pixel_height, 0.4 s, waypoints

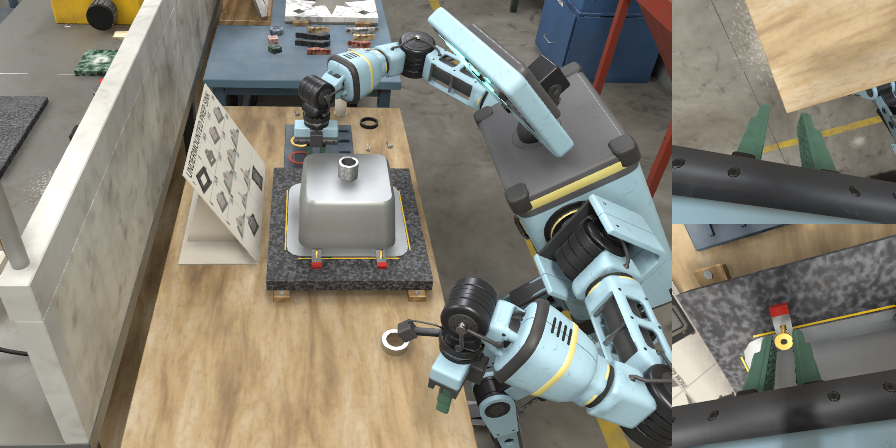R -22 970 1431, 0 100 -5, 100 0 3, 19. L 214 886 642, 0 100 0, 50 0 87, 31. Base. Camera 1076, 2 63 77, 100 -3 0

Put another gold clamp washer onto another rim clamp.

R314165102500500500482 L447395190 B500500500
